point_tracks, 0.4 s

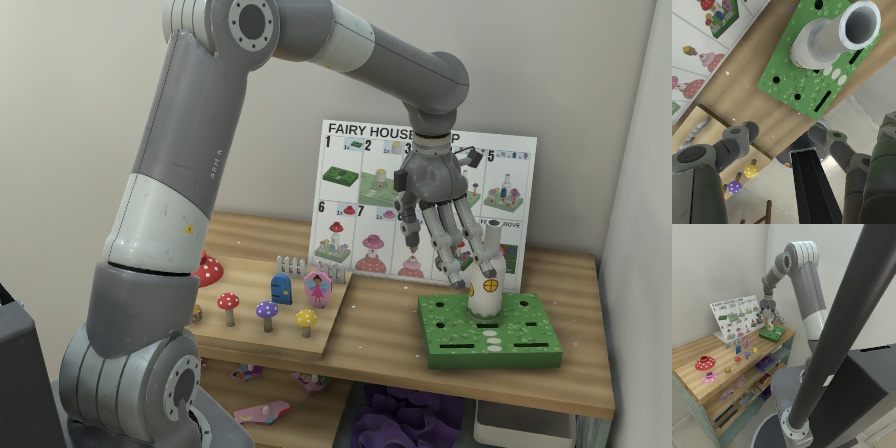R 152 38 1222, 3 88 48, 49 41 -77, 61, tips 0 -43 175, 30 121 161, 0 41 178, -30 121 160. Camera 828, 0 -86 -50
0: (428.9, 180.7, 1.164)
1: (412.5, 235.7, 1.253)
2: (441.0, 256.9, 1.191)
3: (0.000, -0.043, 0.175)
4: (0.030, 0.121, 0.161)
5: (0.000, 0.041, 0.178)
6: (-0.030, 0.121, 0.160)

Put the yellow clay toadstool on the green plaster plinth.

0: (356.7, 204.3, 1.169)
1: (345.9, 257.6, 1.258)
2: (369.1, 280.4, 1.193)
3: (0.000, -0.043, 0.176)
4: (0.030, 0.125, 0.156)
6: (-0.030, 0.126, 0.156)
